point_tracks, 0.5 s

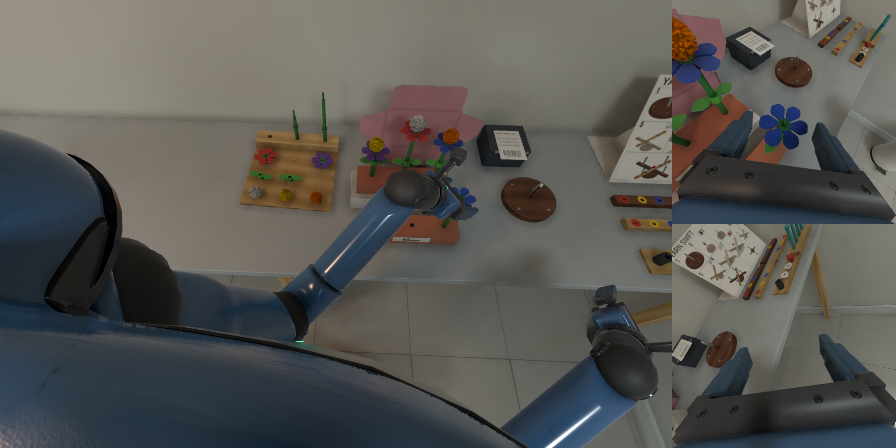R 562 180 636, 65 -15 74, 39 91 -16, 94. L 278 -61 737, 69 0 73, 46 77 -44, 83. Base. Camera 1604, 0 -49 -87
0: (620.4, 339.5, 0.547)
1: (604.8, 287.0, 0.645)
2: (635.8, 342.0, 0.627)
10: (432.2, 193.0, 0.650)
11: (471.5, 213.6, 0.714)
12: (443.1, 180.3, 0.759)
base: (0.000, 0.000, 0.000)

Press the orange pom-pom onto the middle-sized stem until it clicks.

0: (620.3, 339.6, 0.546)
1: (604.7, 287.1, 0.644)
2: (635.8, 342.2, 0.626)
10: (383.7, 197.6, 0.634)
11: (426.3, 215.1, 0.705)
12: (398.7, 183.8, 0.746)
